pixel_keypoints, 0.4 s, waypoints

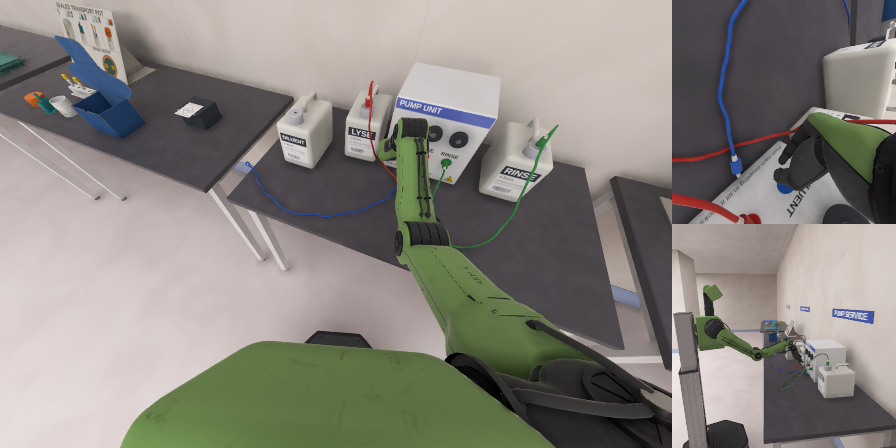R 217 -229 773, 60 -6 80, -80 -6 59, 1, tips 15 35 124, 16 59 126, 6 44 75, -10 40 66. Base. Head 4 58. Camera 627, 0 -53 -85

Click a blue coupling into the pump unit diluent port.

R548388505563398509560399501t500500500i500500500m500500499r500500500 B500500500
